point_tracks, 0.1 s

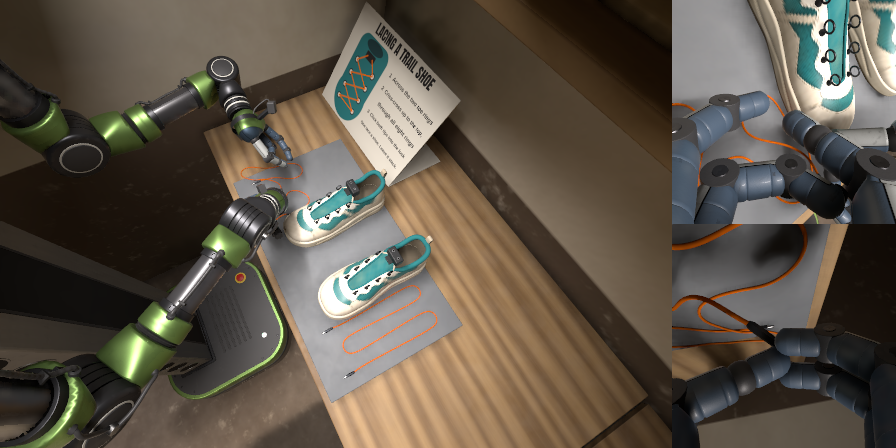R -203 -62 815, -41 -14 90, -85 42 -32, 0, tips 0 -5 128, 12 4 131, -12 3 130. L -135 -160 796, 61 64 46, -8 63 -77, 0, tips 0 8 145, 12 -18 147, -12 21 97. Base. Camera 800, 0 -41 -91
0: (267.5, 203.0, 0.707)
1: (261.1, 197.8, 0.819)
2: (254.0, 200.8, 0.812)
3: (0.000, -0.005, 0.128)
4: (0.012, 0.004, 0.131)
5: (-0.012, 0.003, 0.130)
10: (247.1, 123.1, 0.741)
11: (281.2, 162.0, 0.788)
12: (282.8, 158.3, 0.803)
13: (0.000, 0.008, 0.145)
14: (0.012, -0.018, 0.147)
15: (-0.012, 0.021, 0.097)
base: (0.000, 0.000, 0.000)

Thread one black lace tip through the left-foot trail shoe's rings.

0: (270.7, 209.3, 0.703)
1: (262.4, 197.7, 0.810)
2: (254.9, 199.7, 0.803)
3: (0.000, -0.004, 0.128)
4: (0.012, 0.001, 0.129)
5: (-0.012, 0.002, 0.129)
10: (246.6, 124.5, 0.738)
11: (280.4, 164.0, 0.785)
12: (282.1, 160.3, 0.801)
14: (0.012, -0.017, 0.147)
